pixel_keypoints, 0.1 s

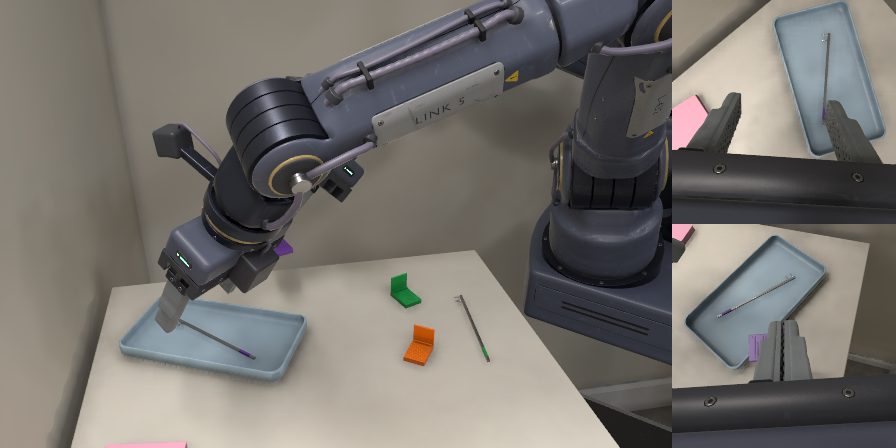R -80 -1 769, -63 78 1, -49 -40 78, 1. L -135 73 617, -42 61 67, 58 -38 71, 70. Camera 471, -2 -88 -47

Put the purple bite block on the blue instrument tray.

R493401492436520493430512489 L401497500395578500328642500
